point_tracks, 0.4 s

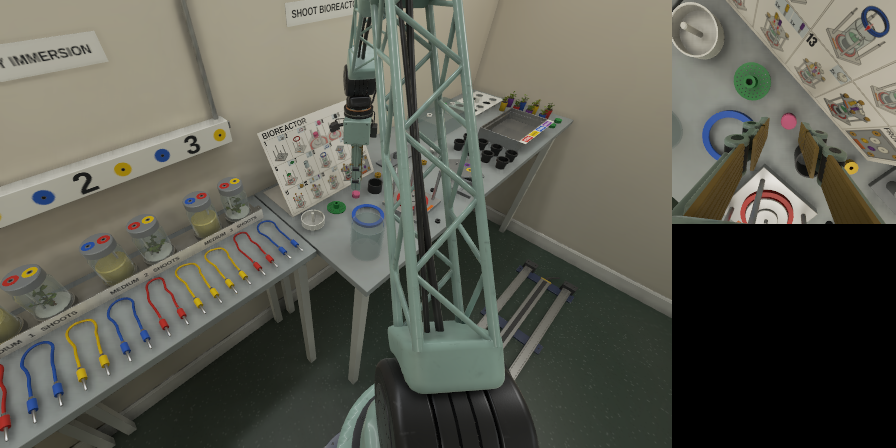R 75 -163 1109, 2 74 67, 14 -67 73, 48. Base. Camera 738, 0 -72 -69
0: (356.5, 147.7, 1.028)
1: (354.8, 183.2, 1.084)
2: (356.5, 172.7, 1.134)
base: (0.000, 0.000, 0.000)

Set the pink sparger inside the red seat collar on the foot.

0: (356.6, 153.1, 1.046)
1: (354.3, 187.4, 1.105)
2: (356.0, 176.5, 1.154)
